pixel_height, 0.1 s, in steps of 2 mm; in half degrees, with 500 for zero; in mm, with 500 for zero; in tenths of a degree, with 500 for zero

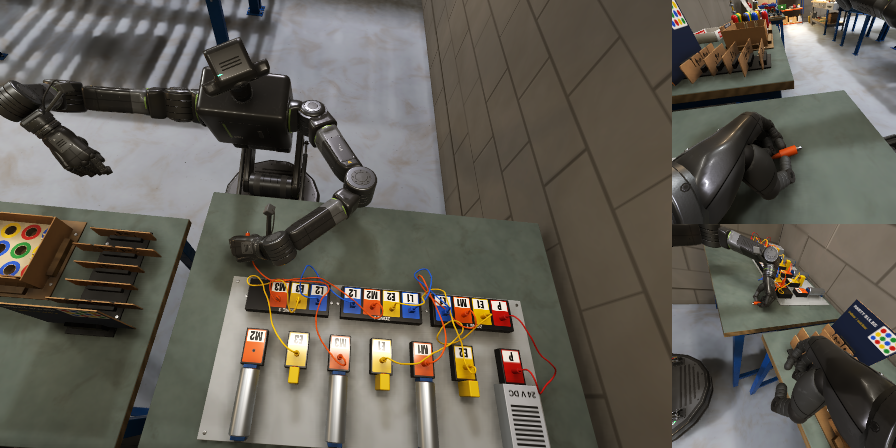R -580 757 562, 20 97 17, 66 0 -75, 12, tips 17 28 106, 17 66 108, 6 43 74, -10 40 66, -21 39 59. L -204 924 429, -7 86 50, 99 0 15, 2, tips 17 -33 106, 19 -57 108, 6 -43 74, -10 -40 66, -22 -39 59. Base. Camera 1742, 7 88 47, 100 -8 0

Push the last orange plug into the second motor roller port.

R106165492500500500501t500499500i500500500m500500500r500500500l500500499 L247239409500500500498t503477487i505521485m500500497r500500498l501499498
